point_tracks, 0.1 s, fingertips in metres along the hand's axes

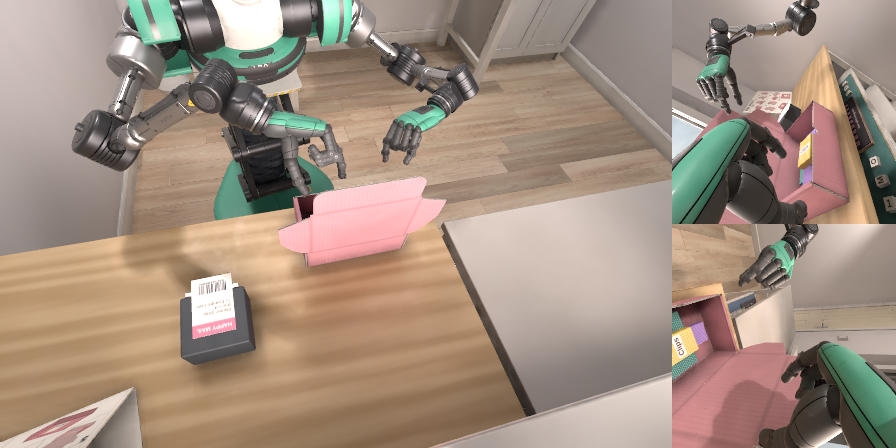R -20 -78 579, 36 87 33, 88 -44 21, 39, tips 15 7 125, 16 80 126, 6 44 73, -10 41 65, -22 39 59. L 144 -157 786, -27 87 41, 81 -3 58, 35, tips 15 -12 124, 16 -80 125, 6 -44 73, -10 -40 65, -21 -39 59. Base. Camera 1447, 5 -53 -84
0: (296.1, 110.4, 0.540)
1: (308.2, 185.1, 0.573)
2: (338.2, 171.3, 0.585)
3 thumb: (0.015, 0.007, 0.125)
4 index: (0.016, 0.080, 0.126)
5 middle: (0.006, 0.044, 0.073)
6 ring: (-0.010, 0.041, 0.065)
7 little: (-0.022, 0.039, 0.059)
10: (414.4, 105.4, 0.736)
11: (403.9, 157.9, 0.802)
12: (387.5, 155.9, 0.770)
13 thumb: (0.015, -0.012, 0.124)
14 index: (0.016, -0.080, 0.125)
15 middle: (0.006, -0.044, 0.073)
16 ring: (-0.010, -0.040, 0.065)
17 little: (-0.021, -0.039, 0.059)
base: (0.000, 0.000, 0.000)

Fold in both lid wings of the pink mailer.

0: (264.4, 120.2, 0.522)
1: (288.5, 194.8, 0.553)
2: (317.4, 176.2, 0.567)
3 thumb: (0.015, 0.008, 0.124)
4 index: (0.016, 0.085, 0.126)
5 middle: (0.007, 0.044, 0.074)
6 ring: (-0.010, 0.041, 0.066)
7 little: (-0.021, 0.040, 0.060)
10: (431.1, 105.0, 0.702)
11: (421.4, 161.9, 0.758)
12: (400.5, 157.3, 0.729)
13 thumb: (0.015, -0.008, 0.124)
14 index: (0.016, -0.085, 0.125)
15 middle: (0.006, -0.044, 0.075)
16 ring: (-0.010, -0.040, 0.066)
17 little: (-0.021, -0.039, 0.060)
